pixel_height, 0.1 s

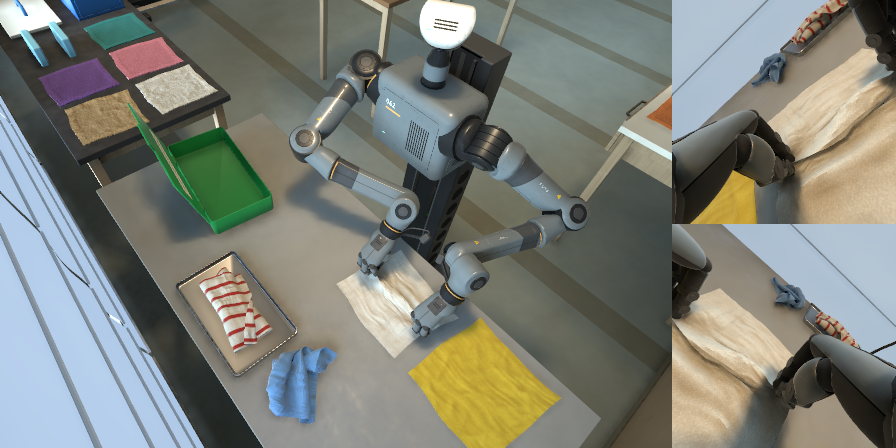R 141 1067 638, 0 100 0, -75 0 -66, 0, tips 15 41 124, 23 46 123, 6 50 126, -13 48 121. L 261 1089 486, 0 100 0, 82 0 58, 0, tips 16 -37 124, 24 -49 124, 6 -47 124, -13 -48 121. Base. Camera 1106, 2 80 60, 100 -3 0

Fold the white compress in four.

R373270041500500500501t507533483i498483491m500488493r499501500 L419323014500500500501t505464483i499518491m500510495r500500500 B500500500
